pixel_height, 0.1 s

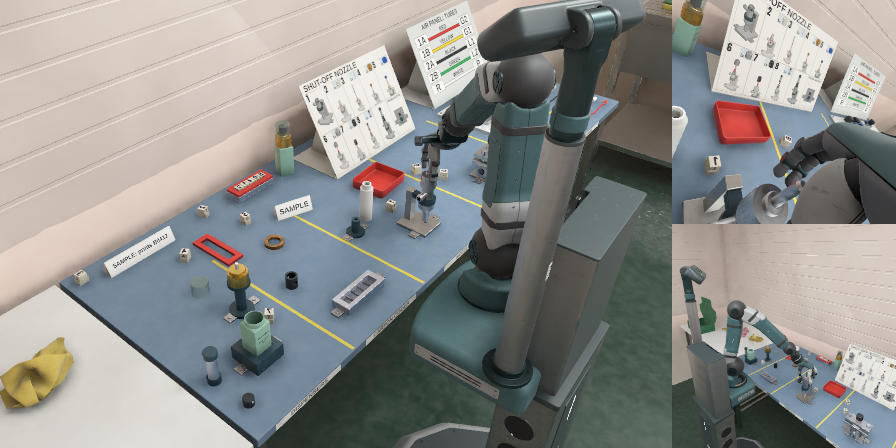R 246 873 1388, -7 100 0, -5 0 100, 52, tips 15 13 124, 24 80 126, 6 80 125. Base. Camera 1058, 0 60 80, 100 0 0

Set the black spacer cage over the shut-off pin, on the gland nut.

R429154232501492495499t500500500i501501500m500500500 B500500500
